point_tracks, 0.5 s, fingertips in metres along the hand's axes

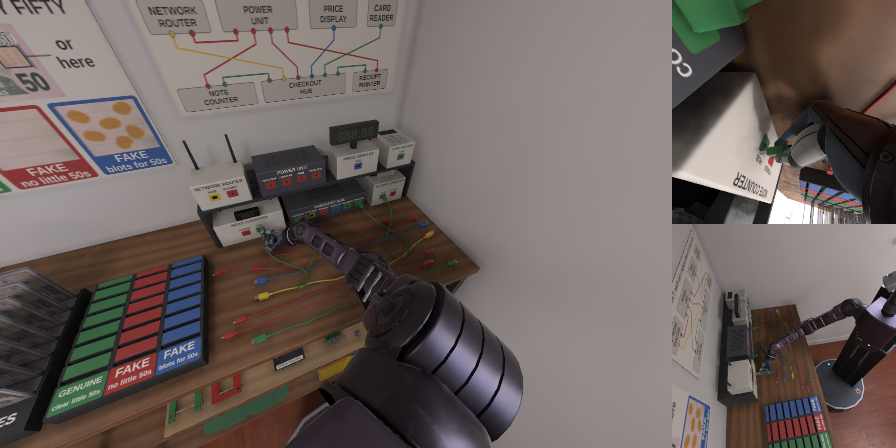R -256 34 794, -92 -34 21, -14 77 62, 0, tips 5 29 104, 14 42 105, 6 38 53, -9 36 47, -18 35 43. Base. Head -52 45. Camera 623, 0 -71 -71
0: (292.4, 244.7, 0.769)
1: (262.6, 230.5, 0.788)
2: (262.9, 234.7, 0.801)
3 thumb: (0.005, 0.029, 0.104)
4 index: (0.014, 0.042, 0.105)
5 middle: (0.006, 0.038, 0.053)
6 ring: (-0.009, 0.036, 0.047)
7 little: (-0.018, 0.035, 0.043)
base: (0.000, 0.000, 0.000)
head: (-0.908, 0.784)

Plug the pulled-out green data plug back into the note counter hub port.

0: (292.9, 246.4, 0.769)
1: (262.9, 231.8, 0.786)
2: (263.1, 235.9, 0.798)
3 thumb: (0.015, 0.054, 0.094)
4 index: (0.019, 0.019, 0.094)
6 ring: (-0.009, 0.036, 0.046)
7 little: (-0.018, 0.034, 0.043)
head: (-0.906, 0.784)
